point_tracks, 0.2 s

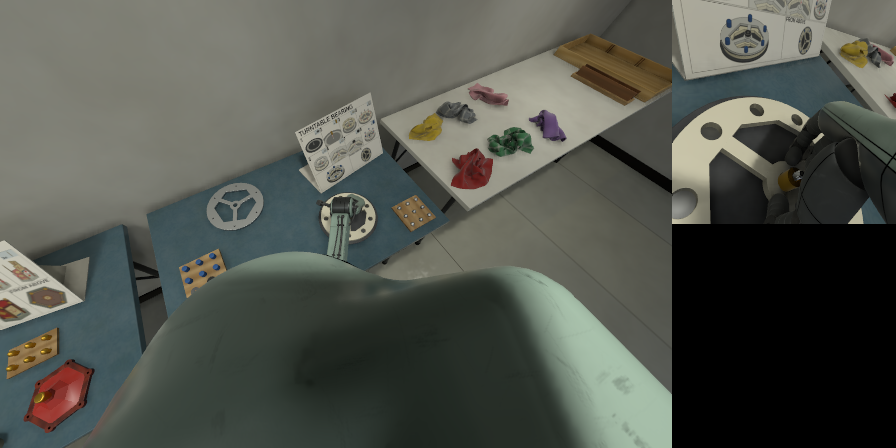R 55 -39 1011, -5 50 86, 49 -74 46, 24, tips 21 25 130, 23 83 131, 8 54 76, -14 52 67. Base. Camera 1678, 0 -46 -89
0: (350.0, 198.4, 0.908)
1: (344.9, 217.9, 1.001)
2: (349.4, 210.9, 1.021)
3: (0.021, 0.025, 0.130)
4: (0.023, 0.083, 0.131)
5: (0.008, 0.054, 0.076)
6: (-0.014, 0.052, 0.067)
base: (0.000, 0.000, 0.000)

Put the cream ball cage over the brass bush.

0: (350.0, 198.7, 0.909)
1: (345.7, 216.9, 1.006)
2: (348.7, 212.3, 1.019)
3: (0.020, 0.035, 0.126)
4: (0.025, 0.070, 0.126)
